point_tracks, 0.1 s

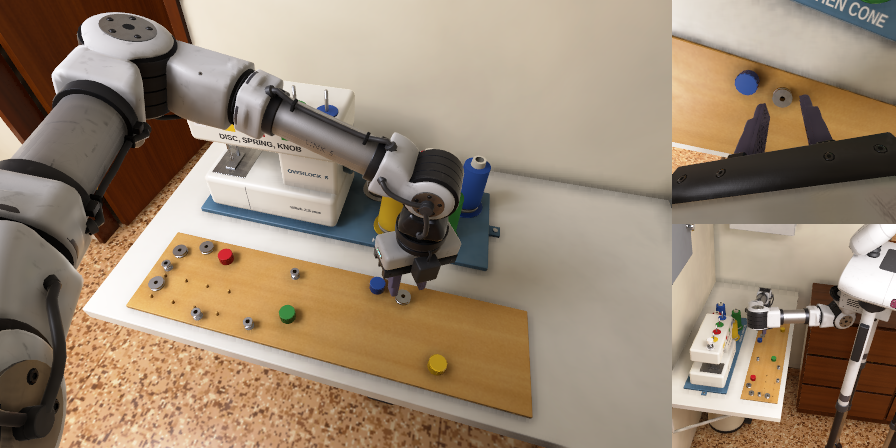R 116 98 619, 1 65 76, 97 -20 16, 37. Base. Camera 588, -1 -65 -76
0: (417.6, 237.2, 0.527)
1: (389.6, 286.7, 0.614)
2: (422.3, 279.0, 0.623)
base: (0.000, 0.000, 0.000)

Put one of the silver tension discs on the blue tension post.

0: (416.2, 240.8, 0.532)
1: (388.6, 289.4, 0.619)
2: (421.0, 281.7, 0.628)
